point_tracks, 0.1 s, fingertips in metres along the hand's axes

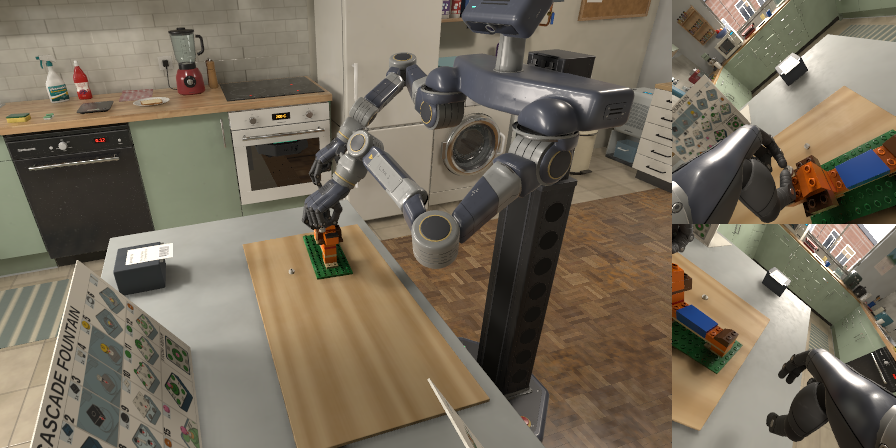R -18 -128 1435, 3 88 48, -97 14 -18, 51, tips 15 14 124, 24 80 126, 6 79 125, -10 40 66, -21 39 59. L -36 15 1169, 3 88 47, 95 -17 27, 0, tips 18 -34 106, 19 -54 108, 7 -45 62, -10 -43 56, -22 -42 51. Base. Camera 699, -3 -88 -47
0: (327.6, 144.7, 1.377)
1: (340.2, 180.4, 1.441)
2: (318.0, 183.1, 1.428)
3 thumb: (0.015, 0.014, 0.124)
4 index: (0.024, 0.080, 0.126)
5 middle: (0.006, 0.079, 0.125)
6 ring: (-0.010, 0.040, 0.066)
7 little: (-0.021, 0.039, 0.059)
10: (318.5, 185.4, 1.113)
11: (324.4, 228.3, 1.172)
12: (316.8, 229.7, 1.166)
13 thumb: (0.018, -0.034, 0.106)
14 index: (0.019, -0.054, 0.108)
15 middle: (0.007, -0.045, 0.062)
16 ring: (-0.010, -0.043, 0.056)
17 little: (-0.022, -0.042, 0.051)
base: (0.000, 0.000, 0.000)

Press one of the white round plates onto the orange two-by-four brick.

0: (327.6, 144.7, 1.377)
1: (340.1, 180.4, 1.441)
2: (318.0, 183.1, 1.428)
3 thumb: (0.015, 0.013, 0.124)
5 middle: (0.006, 0.080, 0.125)
6 ring: (-0.010, 0.040, 0.065)
10: (319.1, 186.7, 1.115)
11: (325.1, 229.5, 1.175)
12: (317.4, 230.9, 1.169)
13 thumb: (0.019, -0.040, 0.103)
14 index: (0.020, -0.048, 0.105)
16 ring: (-0.010, -0.044, 0.055)
17 little: (-0.021, -0.041, 0.051)
